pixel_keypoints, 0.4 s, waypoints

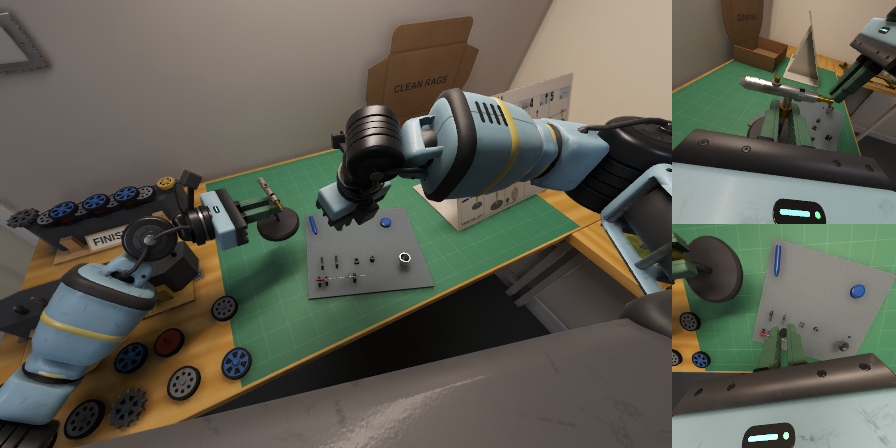R 12 -5 497, -16 44 89, 82 -44 37, 10. L -126 -39 515, 81 -29 51, 56 64 -52, 13. Base. Head -11 50. Camera 1343, 0 -64 -77

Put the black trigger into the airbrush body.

R466378368460450409473446399 L374494498439473505434464492 B500500500 E500500
